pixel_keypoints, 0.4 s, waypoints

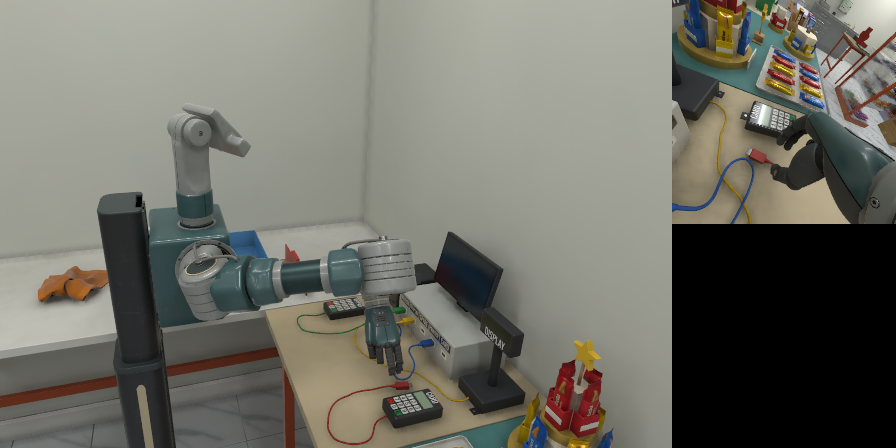R 134 328 1198, 13 91 39, 8 38 -92, 29, tips 15 24 124, 24 69 125, 7 69 126, -10 40 66, -22 39 60. Base. Camera 825, 2 -93 -38

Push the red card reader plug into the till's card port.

R552647504555702501558718506t500504500i500499500m500497499r500500499l500500500 B500500500
